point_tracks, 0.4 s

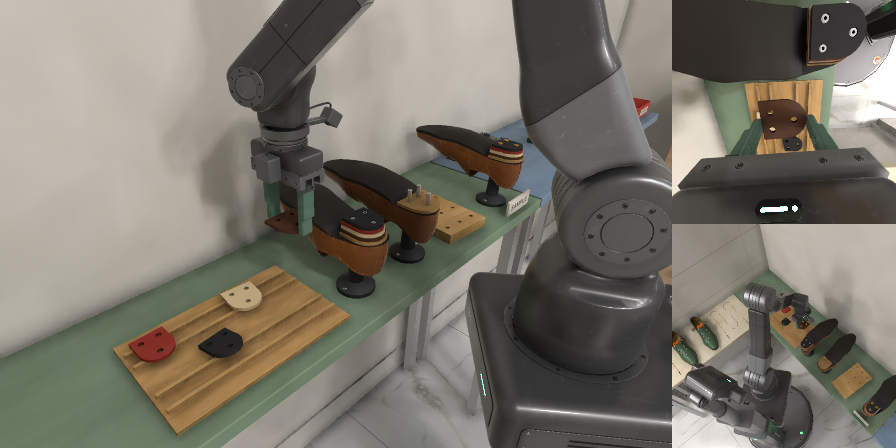R -73 -9 716, -1 86 50, 73 35 -59, 63. Camera 519, 0 -86 -50
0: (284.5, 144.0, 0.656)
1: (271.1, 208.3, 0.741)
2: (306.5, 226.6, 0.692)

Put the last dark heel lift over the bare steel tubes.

0: (347.1, 119.0, 0.690)
1: (329.7, 184.1, 0.772)
2: (362.5, 198.1, 0.728)
